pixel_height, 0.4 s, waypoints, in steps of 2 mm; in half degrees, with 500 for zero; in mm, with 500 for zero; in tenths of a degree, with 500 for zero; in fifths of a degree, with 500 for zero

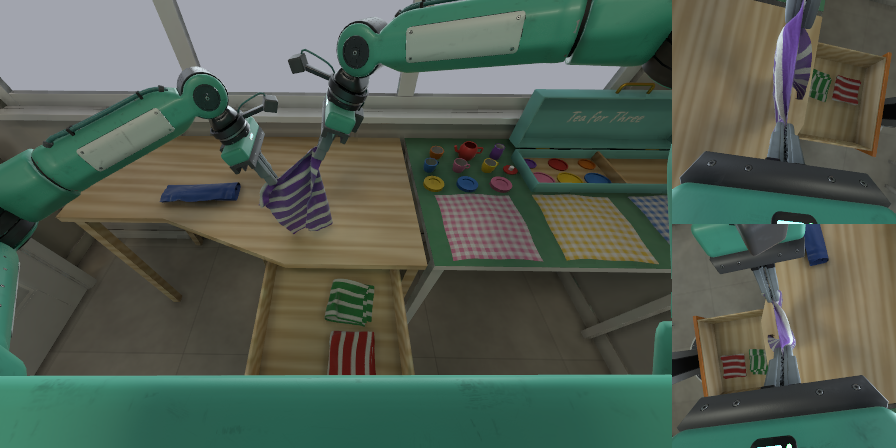R -32 351 461, -37 93 1, 0 -1 100, 2. L -146 416 453, 38 93 0, 0 0 -100, 3. Base. Head 0 52. Camera 1394, 0 79 61, 100 0 0

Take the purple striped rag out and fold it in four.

R319151521500500501498 L270177489500500500515 B500500500 E499500
